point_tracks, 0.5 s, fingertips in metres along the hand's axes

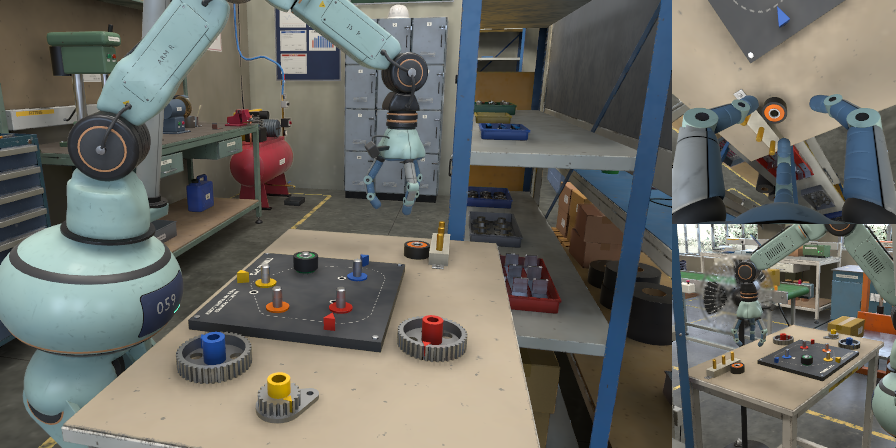R 125 -42 1039, -1 96 27, -30 -26 92, 66, tips 0 -41 147, 36 20 147, -35 21 147. Base. Camera 359, 0 -96 -27
0: (399.8, 142.1, 1.006)
1: (406.0, 207.0, 0.999)
2: (388.5, 197.4, 1.078)
3 thumb: (0.000, -0.041, 0.147)
4 index: (0.036, 0.020, 0.147)
5 middle: (-0.035, 0.021, 0.147)
base: (0.000, 0.000, 0.000)

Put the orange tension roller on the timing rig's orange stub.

0: (415.6, 171.3, 1.044)
1: (422.0, 234.0, 1.037)
2: (404.3, 222.7, 1.117)
